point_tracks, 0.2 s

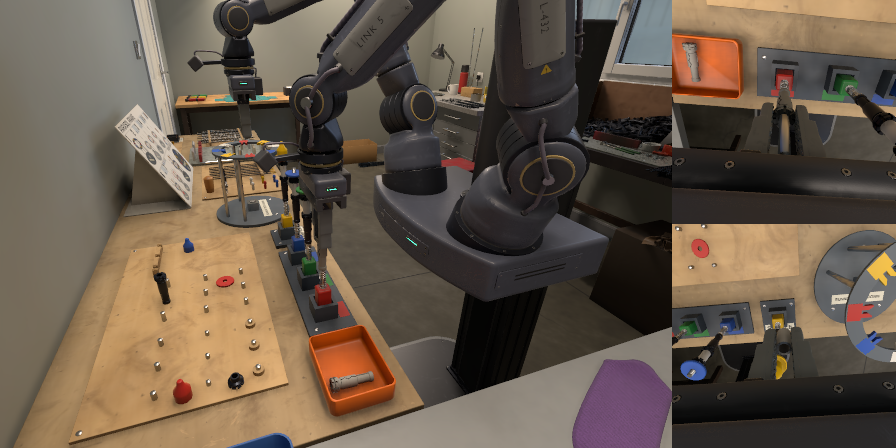R -206 -215 835, 1 89 45, -32 -42 85, 14. L -23 22 614, 0 89 45, -32 -42 85, 21. Base. Camera 1230, 0 -89 -45
0: (238.7, 73.4, 0.781)
1: (246.0, 131.2, 0.821)
2: (244.4, 128.2, 0.849)
10: (319.7, 167.8, 0.561)
11: (318.0, 230.8, 0.632)
12: (324.8, 241.7, 0.597)
base: (0.000, 0.000, 0.000)

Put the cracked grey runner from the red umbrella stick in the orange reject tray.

0: (238.8, 73.3, 0.781)
1: (246.0, 131.0, 0.822)
2: (244.5, 128.3, 0.847)
10: (319.4, 161.8, 0.557)
11: (318.2, 226.5, 0.626)
12: (324.2, 235.9, 0.595)
